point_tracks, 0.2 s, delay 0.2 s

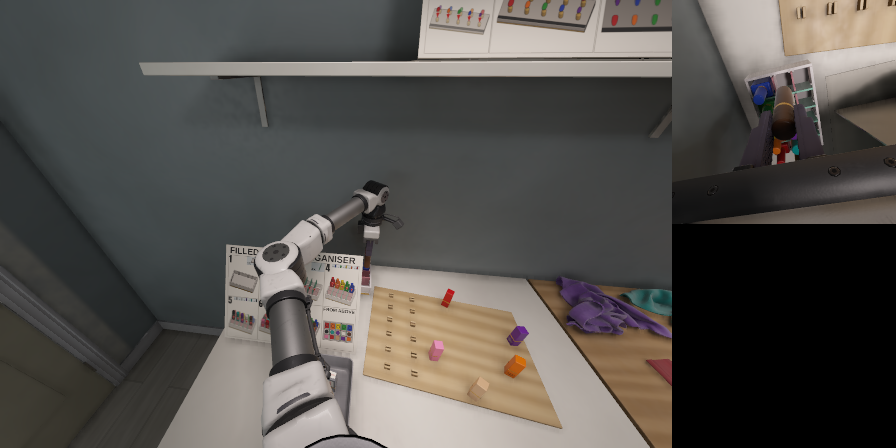R 117 92 796, 0 82 57, -13 56 -82, 22. Base. Camera 711, 0 -82 -57
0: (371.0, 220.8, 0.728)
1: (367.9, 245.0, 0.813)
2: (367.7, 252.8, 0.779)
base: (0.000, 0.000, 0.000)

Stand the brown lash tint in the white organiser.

0: (369.6, 232.8, 0.756)
1: (366.7, 256.9, 0.832)
2: (366.6, 260.7, 0.816)
